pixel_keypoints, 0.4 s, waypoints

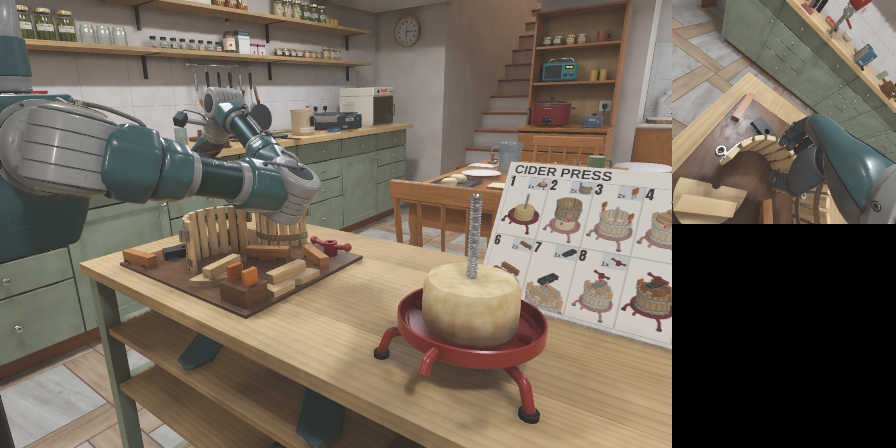R -323 -82 1071, 8 97 23, -77 -9 63, 40, tips 15 19 124, 21 74 126, 4 74 125, -12 75 122, -28 77 109. Base. Camera 414, -3 -96 -28

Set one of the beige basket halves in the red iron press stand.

R353389546370460547353459546t500499501i500500500m500500500r500499500l500500500 B500500500
